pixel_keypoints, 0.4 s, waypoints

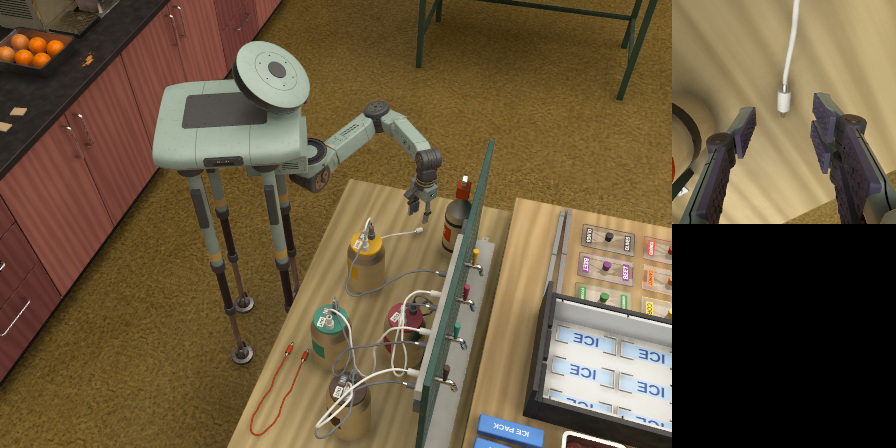R 296 -35 2325, -3 72 70, -61 -57 56, 50. Base. Camera 1822, -4 -67 -75

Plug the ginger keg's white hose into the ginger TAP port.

R585451503587497503575480504 B500500500
